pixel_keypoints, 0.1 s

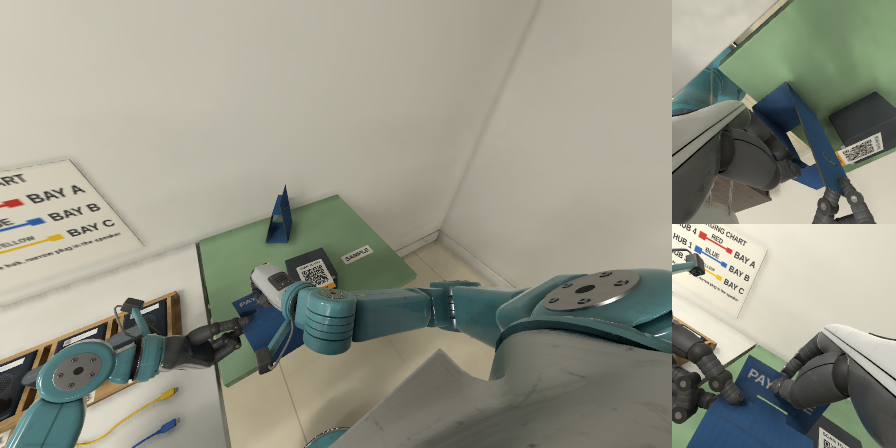R -159 153 466, -44 54 71, -51 -81 30, 0, tips 17 51 121, 16 61 125, 7 45 63. L -182 202 452, 83 -37 41, -10 -83 -55, 0, tips 16 -41 124, 17 -51 125, 6 -45 62. Base. Camera 592, 0 -73 -68

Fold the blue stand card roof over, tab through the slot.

R437577509426616507422603507t502520489i505477490m500500500 L344700512407639507411651512t508472486i505524488m500500500 B500500500
